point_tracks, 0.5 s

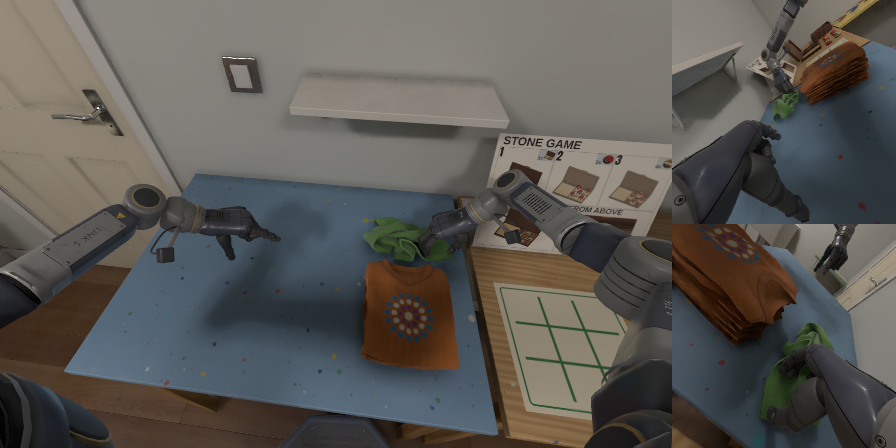R 277 71 775, 0 64 77, -100 1 -1, 50, tips 15 14 124, 24 79 125, 6 79 125, -10 40 66, -22 39 60. L -194 56 681, 27 57 78, -93 37 5, 72, tips 15 12 123, 15 -106 123, 6 -43 74, -10 -40 66, -21 -39 60. Base. Camera 1459, 0 -64 -77
0: (451.8, 220.3, 0.683)
1: (450.6, 249.2, 0.775)
2: (424.9, 249.4, 0.774)
3: (0.015, 0.014, 0.124)
4: (0.024, 0.079, 0.125)
5: (0.006, 0.079, 0.125)
6: (-0.010, 0.040, 0.066)
7: (-0.022, 0.039, 0.060)
10: (224.1, 216.9, 0.587)
11: (235.3, 253.4, 0.683)
12: (270.7, 239.5, 0.678)
13: (0.015, 0.012, 0.123)
14: (0.015, -0.106, 0.123)
15: (0.006, -0.043, 0.074)
16: (-0.010, -0.040, 0.066)
17: (-0.021, -0.039, 0.060)
base: (0.000, 0.000, 0.000)

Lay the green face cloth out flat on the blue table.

0: (450.8, 222.1, 0.689)
1: (449.9, 250.5, 0.781)
2: (424.2, 250.8, 0.780)
4: (0.024, 0.080, 0.125)
7: (-0.021, 0.039, 0.059)
10: (224.2, 216.9, 0.587)
11: (235.5, 253.4, 0.683)
12: (270.7, 239.5, 0.678)
13: (0.016, 0.012, 0.123)
base: (0.000, 0.000, 0.001)
